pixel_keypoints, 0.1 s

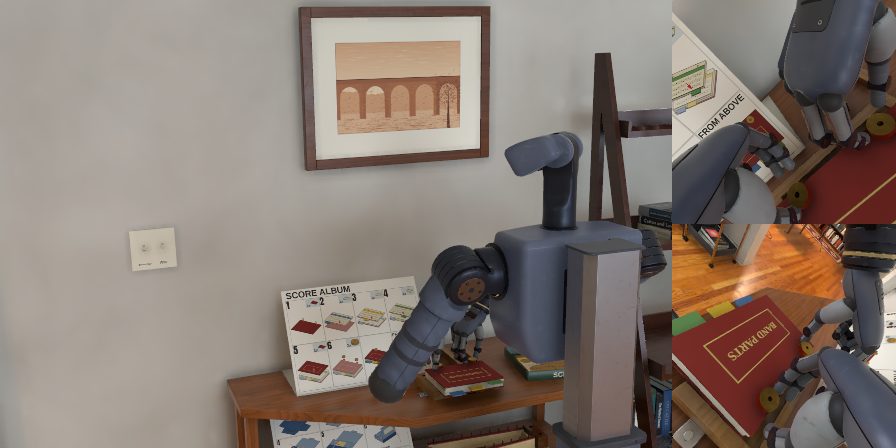R 387 385 2117, 4 98 21, -85 14 -51, 31, tips 15 24 124, 24 69 125, 6 70 125, -10 40 66, -22 39 59. L 279 395 2083, 3 98 20, 17 19 -97, 35, tips 9 -20 125, 24 -70 125, 6 -70 125, -10 -40 65, -22 -40 58. Base. Camera 886, -3 -98 -20

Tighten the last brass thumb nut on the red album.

R631638500636691505627701495t500500500i500500500m500500500r500500500l500500500 L597645500602708504592700496t507496499i500500500m500500500r500500501l500500501 B500500500
